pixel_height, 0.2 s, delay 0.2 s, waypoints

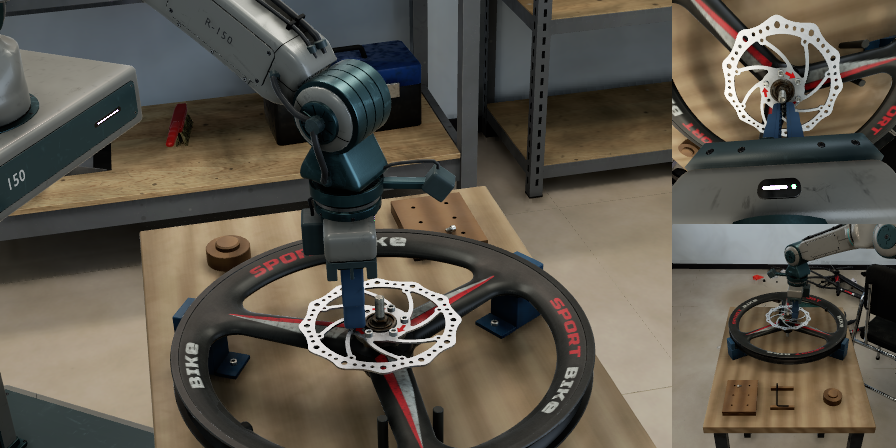R -11 636 922, 1 100 1, 2 1 -100, 7. Camera 745, -2 50 86, 100 5 0

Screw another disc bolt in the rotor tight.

R353310109500536500497
